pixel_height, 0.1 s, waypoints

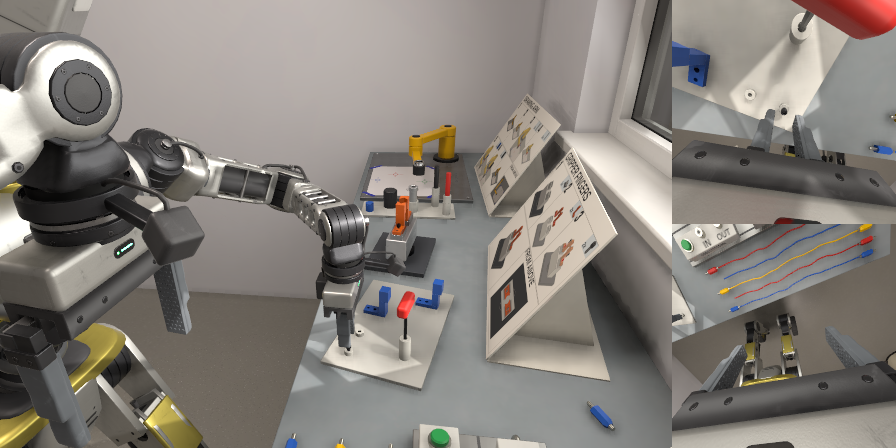R -169 249 279, 0 100 0, -30 0 -95, 110. L -4 524 653, 0 100 1, -21 1 -98, 26. Base. Camera 577, -2 43 90, 100 4 0

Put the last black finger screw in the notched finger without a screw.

R131365328 L346334050500500500500 B500500500
